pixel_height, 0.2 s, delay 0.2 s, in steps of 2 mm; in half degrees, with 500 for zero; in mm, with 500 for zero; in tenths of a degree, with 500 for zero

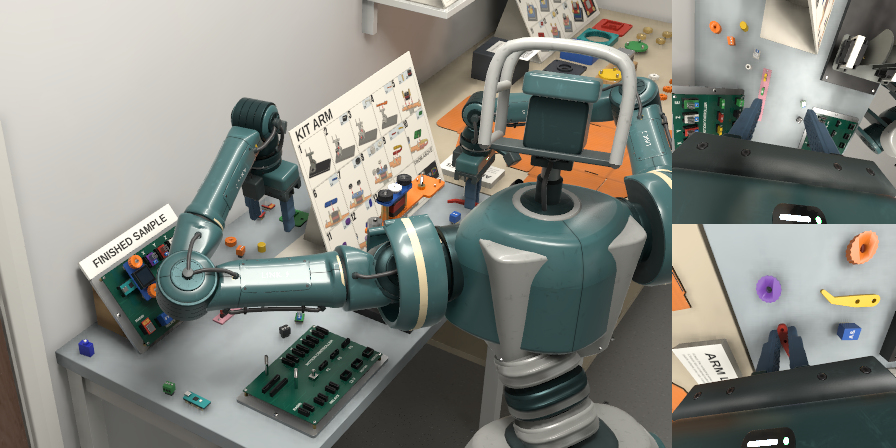R 285 1123 1822, 0 100 0, -46 0 -89, 13. L -107 952 1488, 9 98 16, 85 1 -52, 59. Base. Camera 1935, 0 54 84, 100 0 0

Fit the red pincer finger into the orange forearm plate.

R472190418500501500487 L271217491 B500500500
